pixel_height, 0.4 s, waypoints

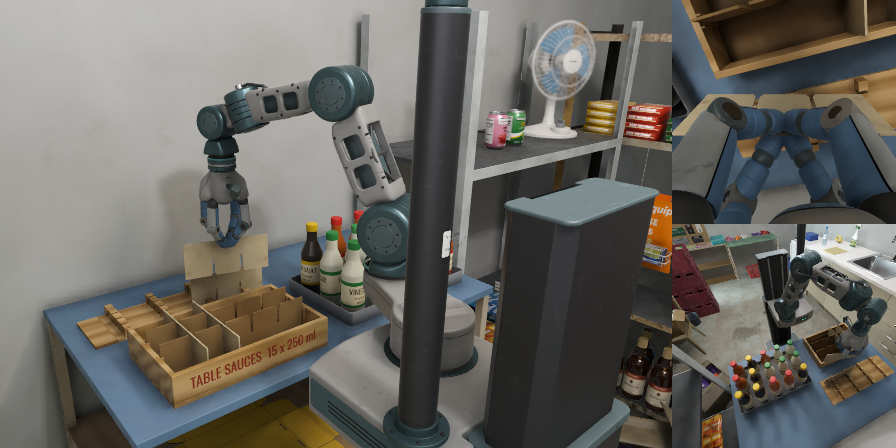R -238 428 1147, 0 100 0, -94 0 33, 1, tips 0 -10 155, 10 0 155, 0 10 156, -11 0 156. Base. Camera 613, 0 32 95, 100 -1 0

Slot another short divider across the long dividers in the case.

R230248183498557498499t500526482i462500467m500461467r539500465 B500500500
